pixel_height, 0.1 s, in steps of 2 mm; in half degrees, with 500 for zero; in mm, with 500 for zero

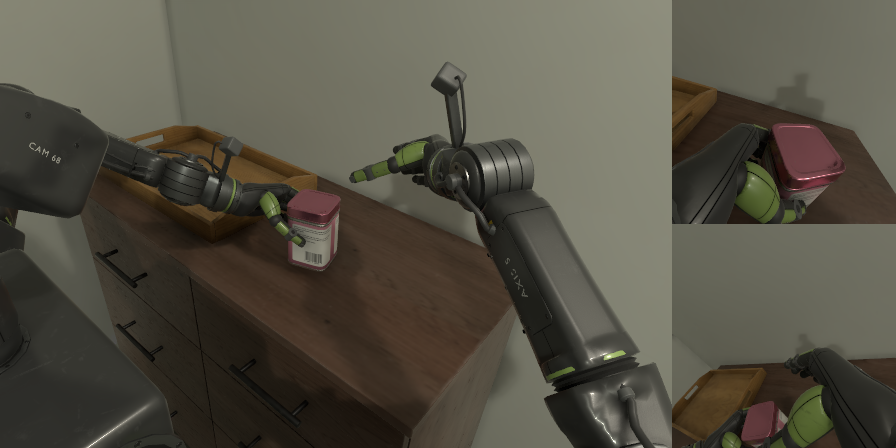R 78 272 600, -72 46 52, 59 3 80, 96, tips 16 -13 123, 21 105 124, 4 106 125, -12 107 122, -27 101 104. L -29 437 677, 76 57 -32, -38 -2 -93, 67, tips 16 -9 124, 20 -92 126, 3 -92 125, -13 -91 122, -27 -86 109. Camera 1338, 2 53 85, 100 -5 0

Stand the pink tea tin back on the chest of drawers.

R382162535499501498500t500500500i500500500m500500500r500500500l499503498 L307235444500500498485t502461491i500518500m500517499r500505500l500500500
